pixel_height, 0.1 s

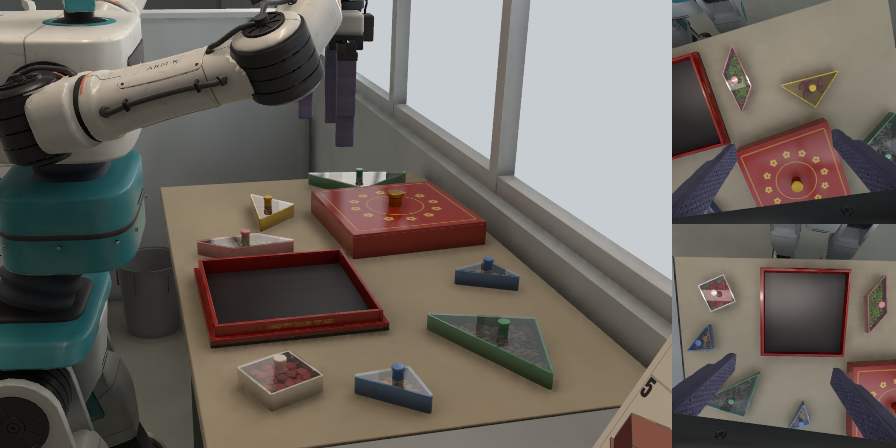R 8 290 1200, 0 100 0, -12 0 99, 128. L -57 337 1565, 0 100 0, -12 0 99, 128. Base. Camera 593, 1 35 94, 100 -2 0

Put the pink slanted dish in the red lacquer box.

R337125303500500500500 L301102256500500500500 B499500528
